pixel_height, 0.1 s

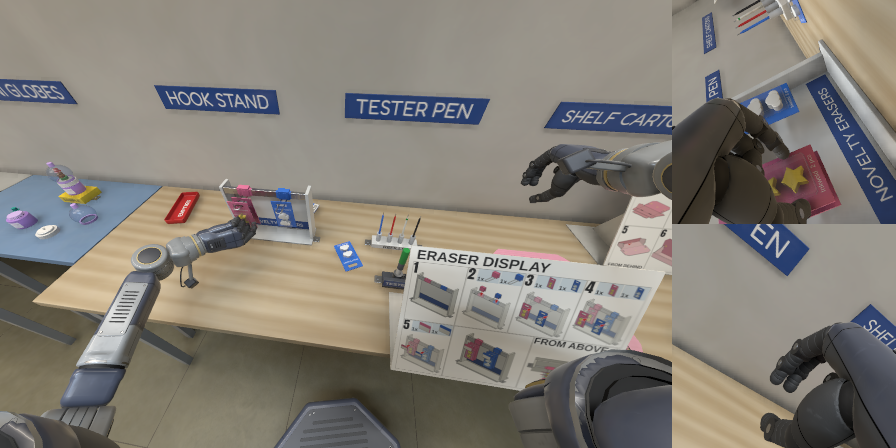R 406 276 374, 5 94 33, 15 -33 93, 27, tips 16 26 124, 23 67 126, 7 67 125, -10 40 66, -21 39 59. L -278 485 478, 12 23 97, -99 3 12, 27, tips 15 -17 124, 16 -73 125, 7 -45 62, -10 -42 56, -22 -42 51. Base. Camera 597, 0 71 70, 100 0 0

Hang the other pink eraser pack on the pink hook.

R533188320500500500499t500499500i500500500m500500500r500500500l499500500 L244222111500500500485t501488498i501511498m500501501r500500501l500500500 B500500500
